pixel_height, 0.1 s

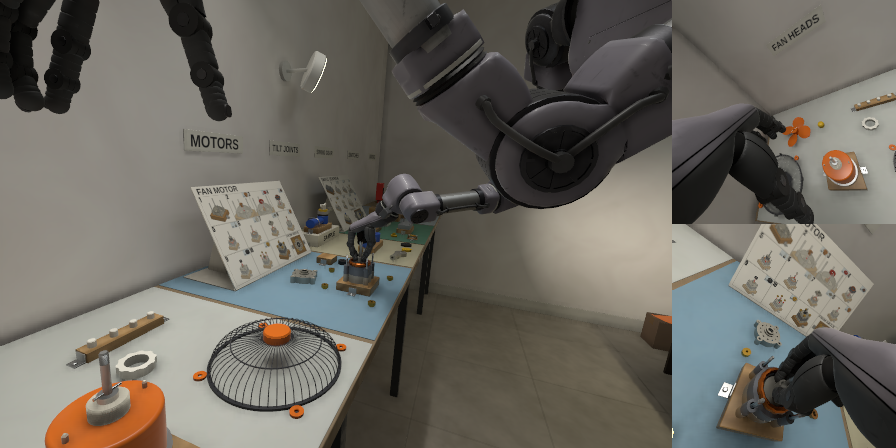R 82 267 867, -1 100 2, -83 -2 56, 7, tips 15 36 124, 21 57 125, 5 60 125, -12 42 56, -28 39 51. L -144 -34 236, 0 100 0, 100 0 4, 96, tips 15 12 123, 26 -105 124, 5 -106 125, -16 -106 122, -40 -102 103. Base. Camera 360, 1 20 98, 100 -5 0

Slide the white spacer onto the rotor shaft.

R359258087500500500493t501512496i499494498m500494497r500500500l500500500 L130097394 B500500500
